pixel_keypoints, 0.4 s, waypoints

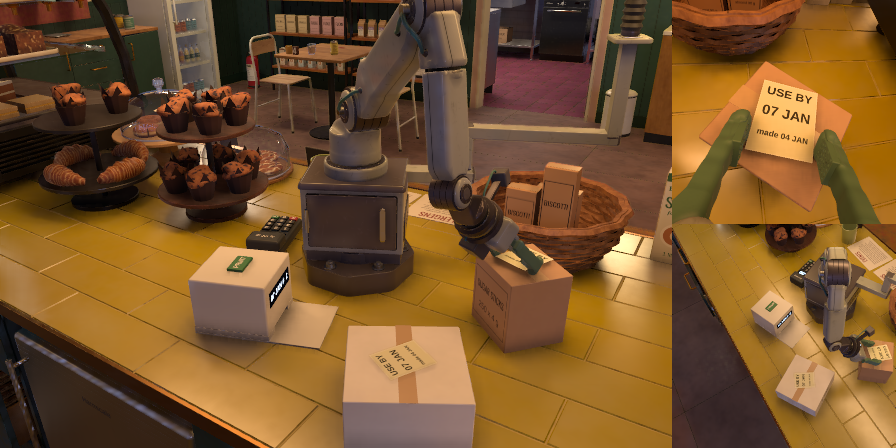R 289 50 953, 61 43 67, 58 34 -74, 59. Camera 614, -3 -90 -43

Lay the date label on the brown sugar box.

R643502499658537497695562501
